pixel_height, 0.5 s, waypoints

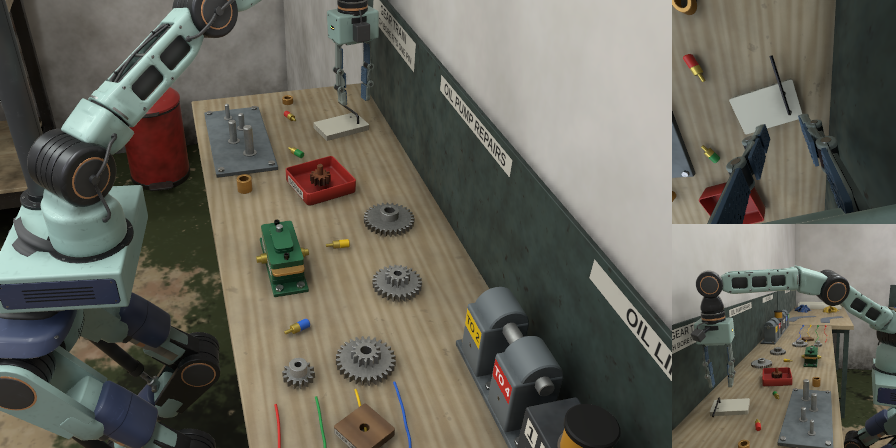R 38 722 1465, 2 100 -8, 91 1 42, 44. Base. Camera 814, 0 60 80, 100 0 0

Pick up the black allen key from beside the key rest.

R356099067501499499500 B500500500
